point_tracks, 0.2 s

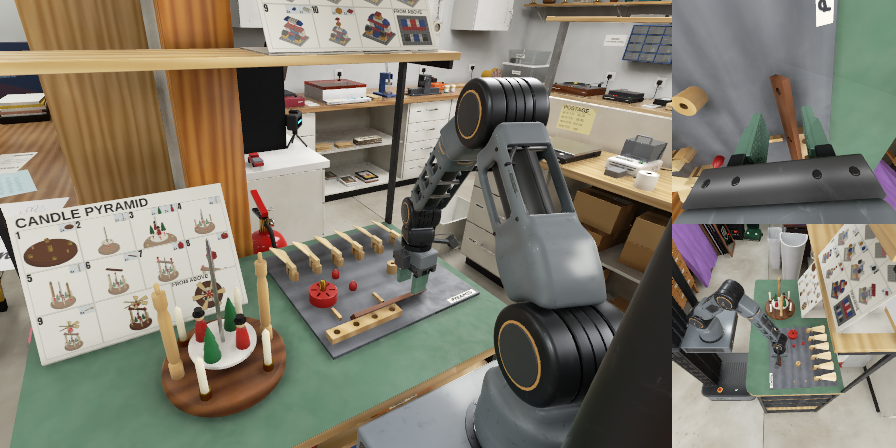R 183 140 938, -2 88 47, 50 41 -76, 42. Base. Camera 622, 2 -88 -47
0: (416.0, 237.8, 0.882)
1: (402.2, 273.9, 0.962)
2: (418.7, 287.3, 0.914)
base: (0.000, 0.000, 0.000)

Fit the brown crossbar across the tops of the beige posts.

0: (415.7, 240.1, 0.885)
1: (401.9, 275.9, 0.964)
2: (418.4, 289.4, 0.917)
